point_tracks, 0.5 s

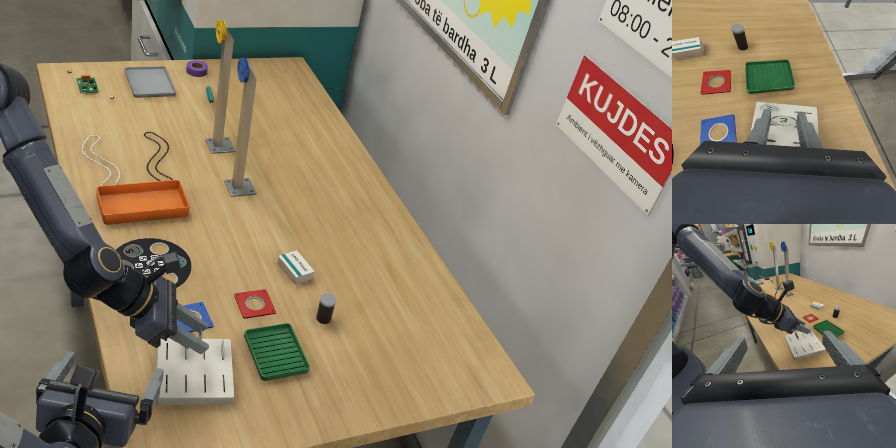R -298 196 1076, 6 -37 93, 98 19 2, 110. L -230 188 1357, 62 53 58, 16 64 -75, 37. Camera 1109, 18 -77 -61
0: (80.1, 424.1, 0.965)
1: (63.4, 360.9, 1.075)
2: (159.5, 378.9, 1.077)
10: (144.1, 301.3, 1.288)
11: (198.9, 347.6, 1.336)
12: (197.9, 322.6, 1.378)

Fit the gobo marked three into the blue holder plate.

0: (79.8, 423.5, 0.965)
1: (63.2, 360.5, 1.076)
2: (159.3, 378.4, 1.077)
10: (138.5, 260.3, 1.360)
11: (183.6, 309.2, 1.415)
12: (182.6, 287.6, 1.455)
